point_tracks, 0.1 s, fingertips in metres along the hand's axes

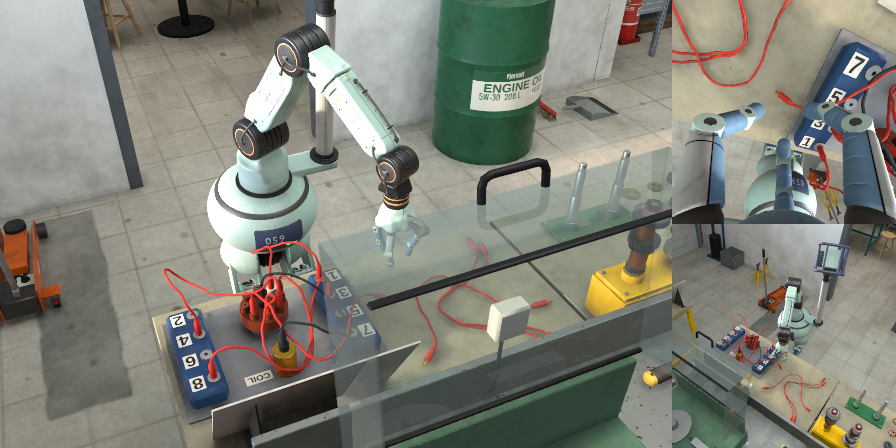R 143 70 1701, 2 80 60, -98 15 -16, 51, tips 0 -34 147, 29 17 146, -29 17 146. Base. Camera 1280, -3 -80 -60
0: (394.7, 212.1, 1.629)
1: (407.1, 249.4, 1.706)
2: (379.3, 253.8, 1.695)
3 thumb: (0.000, -0.034, 0.147)
4 index: (0.029, 0.017, 0.146)
5 middle: (-0.029, 0.017, 0.146)
base: (0.000, 0.000, 0.000)

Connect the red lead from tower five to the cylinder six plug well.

0: (394.6, 212.8, 1.631)
1: (404.5, 249.2, 1.712)
2: (381.9, 255.4, 1.695)
3 thumb: (0.000, -0.028, 0.146)
4 index: (0.025, 0.015, 0.146)
5 middle: (-0.025, 0.015, 0.146)
